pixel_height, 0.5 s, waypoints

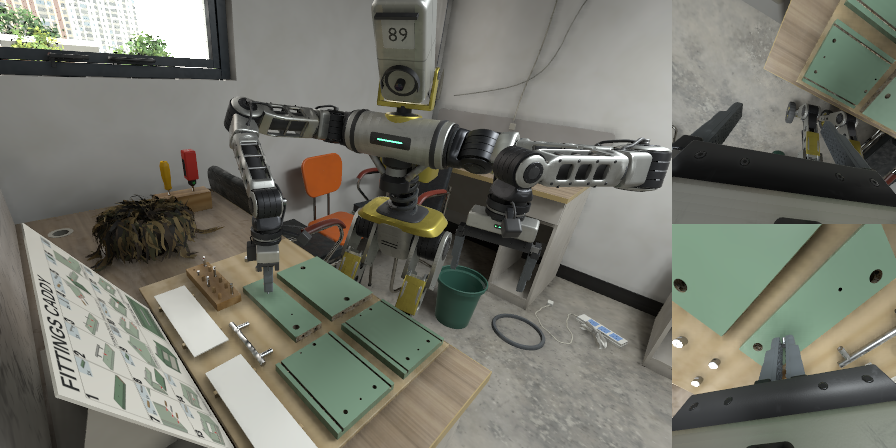R -133 483 655, 0 100 -2, 21 -2 -98, 7. L 311 342 537, 0 100 0, -84 0 55, 110. Base. Camera 533, 3 43 90, 100 -6 0

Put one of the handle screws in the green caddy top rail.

R267287043500500500493 L486272190500500500500 B500500500
